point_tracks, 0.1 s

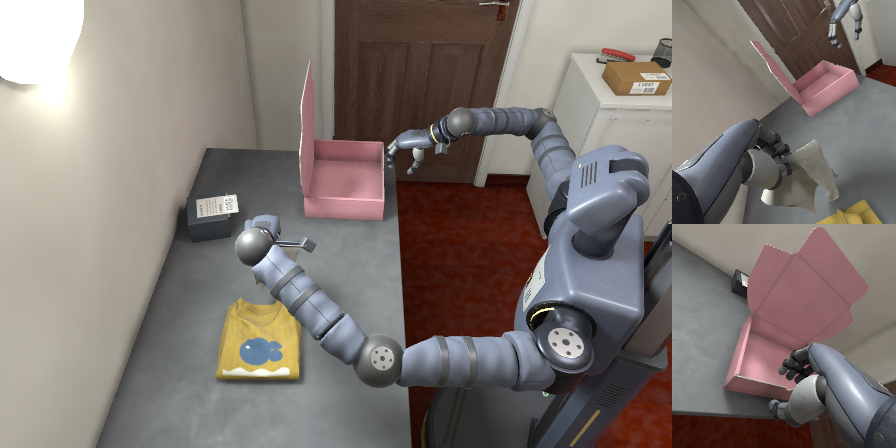R 184 -161 1465, -17 65 74, -91 -39 14, 39, tips 15 20 124, 21 74 125, 4 74 125, -13 75 122, -28 76 109. L -144 54 1205, -2 51 86, 2 86 -51, 0, tips 16 -42 123, 22 -56 126, 4 -53 125, -13 -49 122, -28 -50 110. Base. Camera 1879, 1 -71 -70
0: (412.2, 132.6, 1.377)
1: (410.1, 169.8, 1.461)
2: (390.6, 162.0, 1.469)
3: (0.015, 0.020, 0.124)
4: (0.021, 0.074, 0.125)
5: (0.004, 0.074, 0.125)
6: (-0.013, 0.075, 0.122)
7: (-0.028, 0.076, 0.109)
10: (267.8, 219.5, 1.101)
11: (272.6, 250.0, 1.199)
12: (272.9, 242.4, 1.210)
13: (0.016, -0.042, 0.123)
14: (0.022, -0.056, 0.126)
15: (0.004, -0.053, 0.125)
16: (-0.013, -0.049, 0.122)
17: (-0.028, -0.050, 0.110)
base: (0.000, 0.000, 0.000)

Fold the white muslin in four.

0: (412.2, 132.6, 1.377)
1: (410.1, 169.8, 1.461)
2: (390.6, 161.9, 1.470)
4: (0.021, 0.073, 0.125)
5: (0.004, 0.073, 0.125)
10: (261.3, 225.1, 1.092)
11: (266.8, 254.4, 1.192)
12: (267.2, 246.6, 1.201)
13: (0.017, -0.056, 0.117)
14: (0.020, -0.043, 0.121)
15: (0.004, -0.050, 0.123)
16: (-0.013, -0.050, 0.122)
17: (-0.028, -0.051, 0.110)
